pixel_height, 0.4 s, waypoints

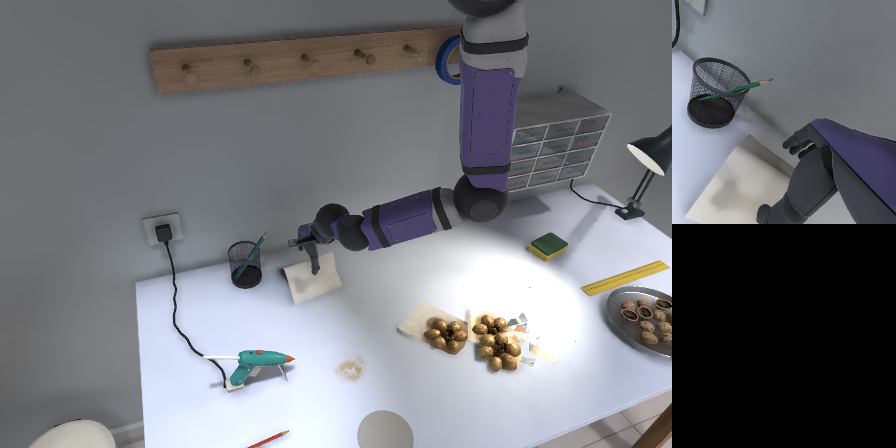R -41 826 886, -1 100 0, -37 0 93, 79, tips 15 0 122, 21 94 122, 4 95 123, -13 95 119, -28 94 102. Base. Camera 904, 2 63 78, 100 -4 0

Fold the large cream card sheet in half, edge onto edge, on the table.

R306267043501490500500t500500500i500500500m500500500r500500500l500500500 B500500500
